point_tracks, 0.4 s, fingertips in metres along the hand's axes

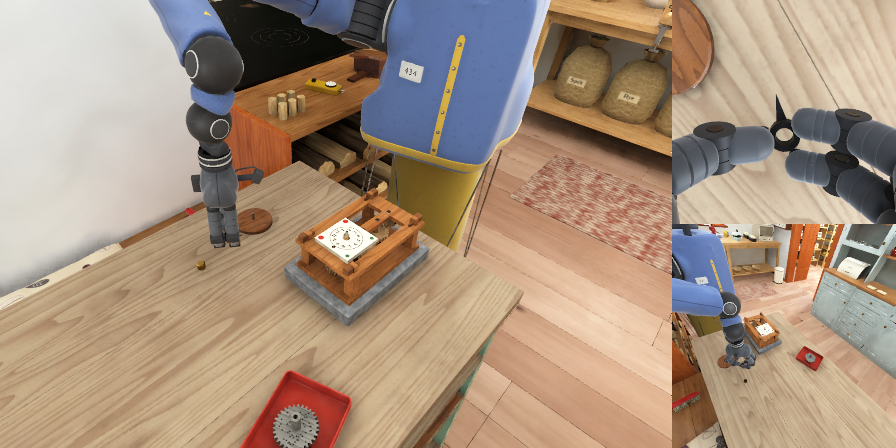R -230 24 913, -4 76 64, 19 64 -75, 9, tips 0 -18 159, 15 14 161, -15 12 160. Base. Camera 687, 4 -76 -65
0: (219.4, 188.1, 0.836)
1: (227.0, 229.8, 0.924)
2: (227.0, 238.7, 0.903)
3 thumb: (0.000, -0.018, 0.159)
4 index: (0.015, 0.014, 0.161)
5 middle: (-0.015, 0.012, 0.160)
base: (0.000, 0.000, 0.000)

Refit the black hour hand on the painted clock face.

0: (251.9, 164.7, 0.780)
1: (256.9, 212.5, 0.865)
2: (257.4, 218.8, 0.850)
3 thumb: (0.000, -0.015, 0.157)
4 index: (0.015, 0.009, 0.158)
5 middle: (-0.015, 0.011, 0.159)
